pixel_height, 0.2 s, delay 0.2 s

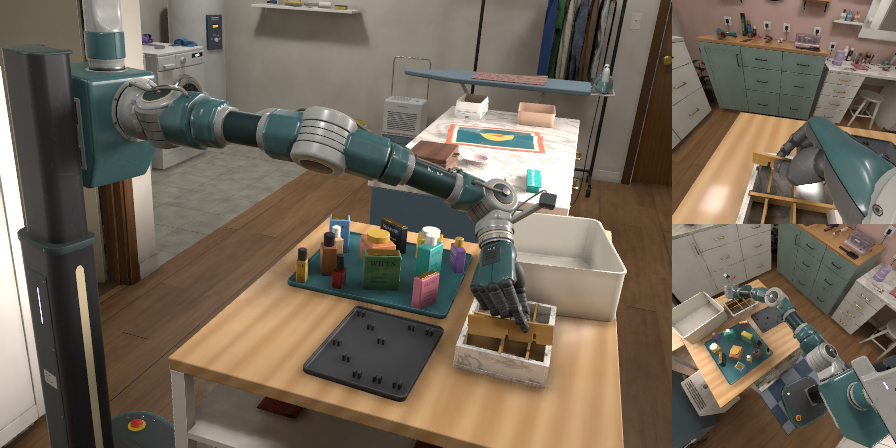R 331 523 910, 41 85 -33, -52 -7 -85, 0, tips 16 40 124, 17 54 126, 7 45 62, -10 43 56, -22 42 51. Base. Camera 618, 2 37 93, 100 -4 0

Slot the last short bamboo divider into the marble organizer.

R521322096t503511496i501488495m500500500r500500500l501500500 B500500500
